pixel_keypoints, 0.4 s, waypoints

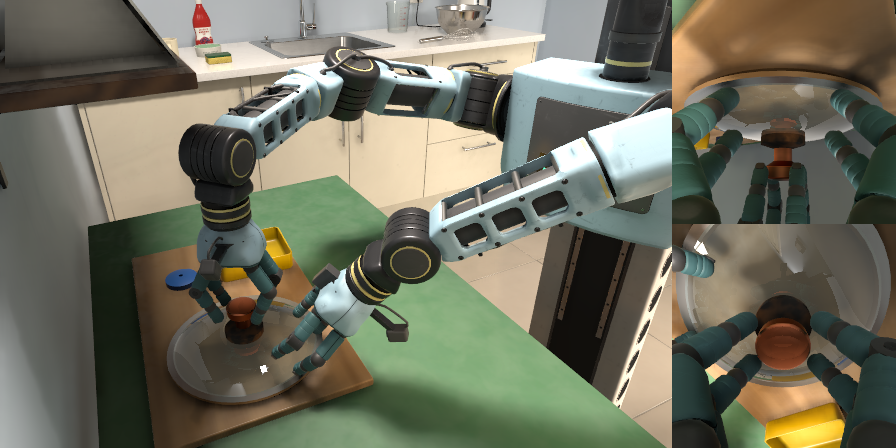R -131 113 683, 2 88 48, -100 -2 9, 37, tips 19 -26 131, 19 27 131, -19 27 131, -19 -26 131. L -48 156 682, -61 60 52, -26 47 -84, 64, tips 18 41 131, 19 -39 131, -19 -42 131, -19 41 131. Base. Camera 512, -2 -88 -48

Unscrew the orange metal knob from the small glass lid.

R393508500407639472400605528t500503500i500498500m500498500r500502500 L519606506454708502473644508t501501500i500499501m500500500r500500500 B500500500
